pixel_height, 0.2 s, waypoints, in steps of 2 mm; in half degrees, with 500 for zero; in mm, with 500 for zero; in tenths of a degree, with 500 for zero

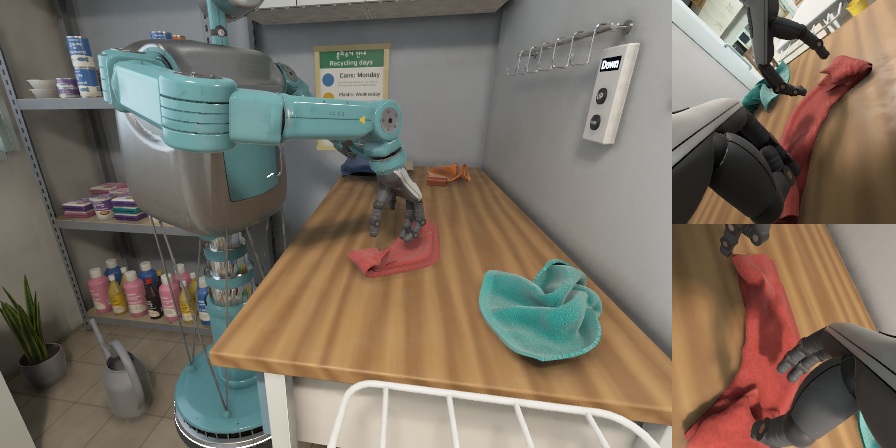R 104 261 635, -26 96 -10, 89 27 36, 56, tips 15 11 125, 21 83 126, 4 83 125. L 137 260 814, 7 98 -20, -35 21 91, 0, tips 21 -44 80, 18 -48 125, 6 -44 75. Base. Camera 1163, -1 36 93, 100 2 0

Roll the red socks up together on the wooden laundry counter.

R389230452506500486501t500500500i500500500m500500500 Lt500500500i500500500m500500500 B500500500
